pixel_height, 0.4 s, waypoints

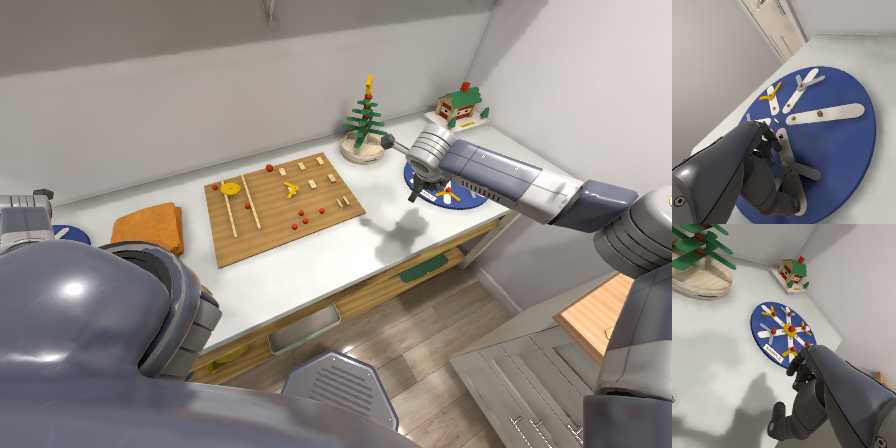R 234 453 448, 0 100 0, 64 0 76, 26, tips 16 18 107, 16 75 108, 6 44 74, -10 40 66, -22 39 60. L -787 574 284, -2 100 -1, 93 2 36, 26, tips 16 -18 107, 17 -75 108, 7 -43 73, -9 -39 63, -21 -39 58. Base. Head 20 53. Camera 585, 0 80 60, 100 0 0

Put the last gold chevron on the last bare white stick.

R418192132500500500499t500500500i501500500m500500500l500500500 L053264014500500500499t500500500i500500500m500500501r500499503l501500501 B500500500 E499500
